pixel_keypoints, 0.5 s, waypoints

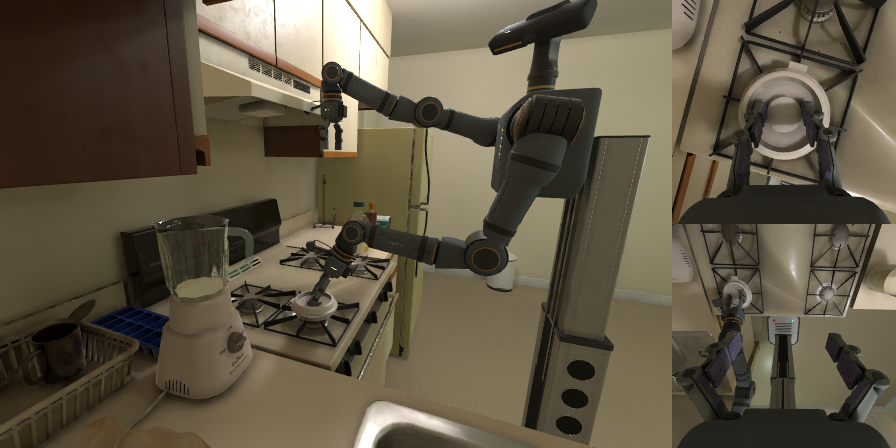R -14 -246 1007, -1 97 23, 37 -21 91, 106. L -63 212 887, -51 83 23, 8 -23 97, 47. Camera 479, 1 -97 -23

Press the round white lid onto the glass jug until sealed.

R495331500486388495502389504 L496536482476581477474592487
